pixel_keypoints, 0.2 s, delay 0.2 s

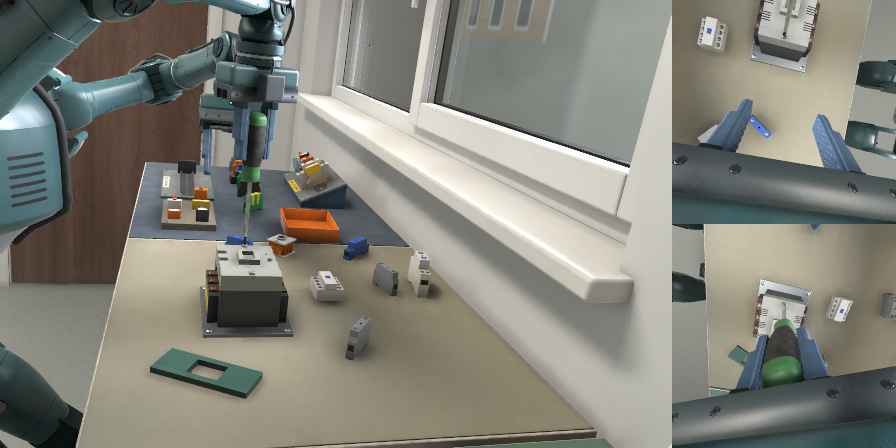R -122 -107 865, -12 95 30, 76 -10 64, 29. L -176 -93 1000, 0 99 -17, -96 -5 -26, 68. Base. Camera 402, 12 -95 -29

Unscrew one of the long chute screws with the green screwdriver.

R424267502415394509417391495 L397315500 B500500500
